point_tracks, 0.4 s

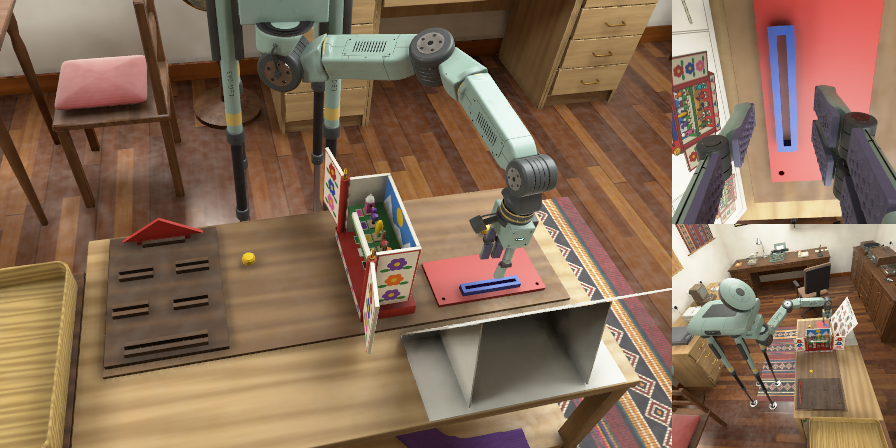R 336 79 1209, -5 67 74, -16 -73 66, 42. Base. Camera 1782, 5 -68 -74
0: (510.7, 222.0, 1.120)
1: (500.0, 272.1, 1.189)
2: (489.9, 249.3, 1.229)
base: (0.000, 0.000, 0.000)

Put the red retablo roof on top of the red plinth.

0: (510.0, 232.3, 1.149)
1: (501.0, 280.6, 1.217)
2: (489.5, 258.3, 1.258)
